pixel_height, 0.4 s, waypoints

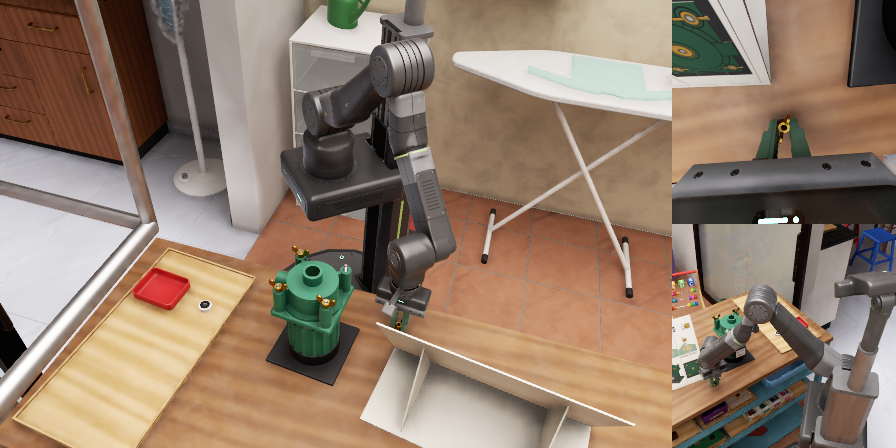R 161 1022 783, 0 100 0, -92 0 39, 14. Base. Camera 1037, 1 67 74, 100 -2 0

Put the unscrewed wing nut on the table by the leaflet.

R401305080500500500486 B500500500
